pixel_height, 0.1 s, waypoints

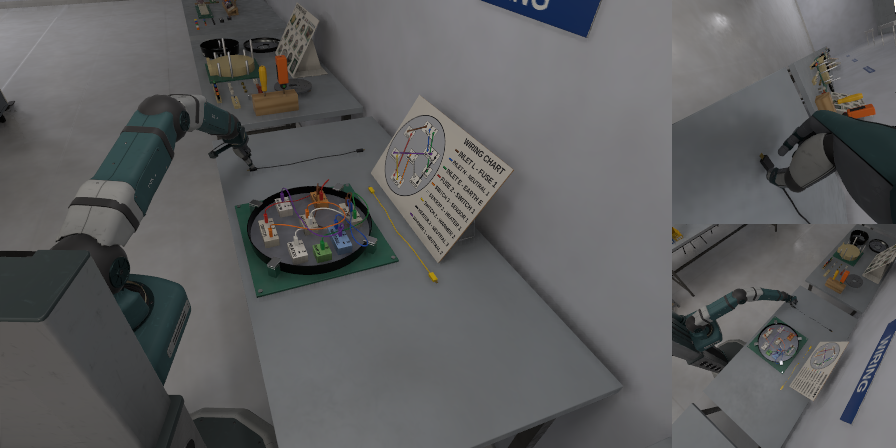R -296 733 1197, 34 93 11, -33 0 95, 12, tips 15 28 124, 15 66 125, 6 43 74. Base. Camera 766, 0 65 76, 100 0 0

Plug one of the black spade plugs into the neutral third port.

R251164024500499500496t500502500i500498500m500500500 B500500500
